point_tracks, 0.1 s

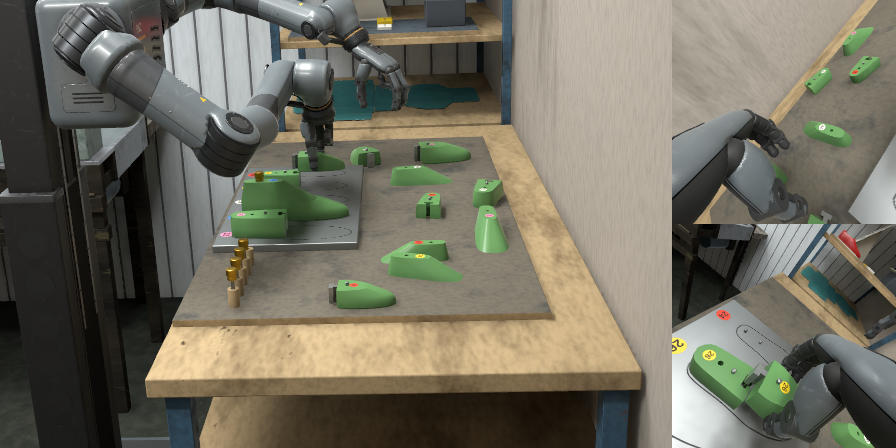R -45 -138 2101, 5 94 33, 4 -33 94, 48, tips 17 14 124, 27 80 125, 6 77 124, -13 42 57. L 99 -273 2217, 4 95 32, -91 -9 39, 62, tips 17 -7 124, 27 -86 125, 6 -86 125, -13 -40 67. Base. Camera 634, -4 -95 -32
0: (310.4, 103.0, 2.062)
1: (312.7, 162.6, 2.069)
2: (314.7, 154.1, 2.133)
3: (0.017, 0.014, 0.124)
4: (0.027, 0.080, 0.125)
5: (0.006, 0.077, 0.124)
6: (-0.013, 0.042, 0.057)
10: (377.6, 48.2, 2.179)
11: (362.3, 100.9, 2.234)
12: (396.3, 102.5, 2.201)
13: (0.017, -0.007, 0.124)
14: (0.027, -0.086, 0.125)
15: (0.006, -0.086, 0.125)
16: (-0.013, -0.040, 0.067)
base: (0.000, 0.000, 0.000)

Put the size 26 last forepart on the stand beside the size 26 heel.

0: (310.1, 104.9, 2.064)
1: (313.2, 163.5, 2.078)
2: (314.5, 156.7, 2.129)
3: (0.018, 0.032, 0.121)
4: (0.026, 0.070, 0.124)
5: (0.006, 0.068, 0.122)
6: (-0.013, 0.041, 0.058)
10: (377.5, 48.1, 2.179)
11: (362.0, 100.8, 2.233)
12: (396.3, 102.4, 2.201)
14: (0.028, -0.086, 0.125)
15: (0.006, -0.087, 0.125)
